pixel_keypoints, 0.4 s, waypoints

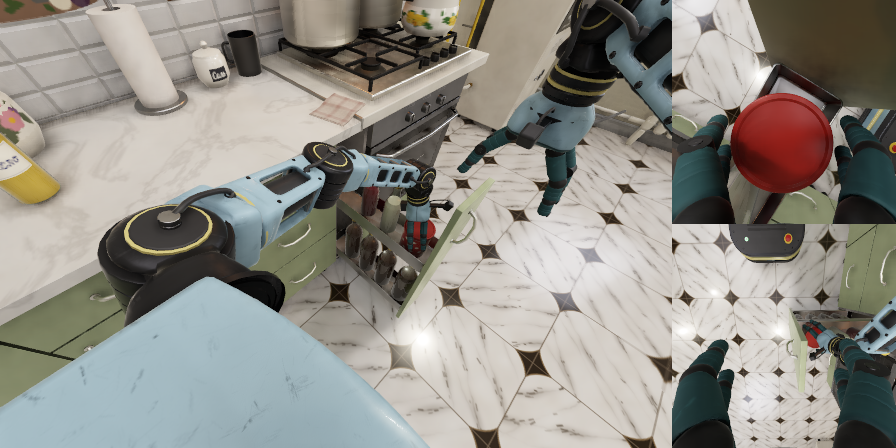R 278 -71 403, 0 62 78, -67 -58 46, 112, tips 19 -66 131, 19 66 131, -19 66 131, -19 -66 131. L 264 20 792, 25 66 71, -30 75 -59, 112, tips 19 66 131, 19 -66 131, -19 -67 131, -19 67 131. Camera 1226, 0 -62 -79

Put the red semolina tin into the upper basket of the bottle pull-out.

R721324501713466501632405501 L584455465t500500501i500501500m500501500r500500500
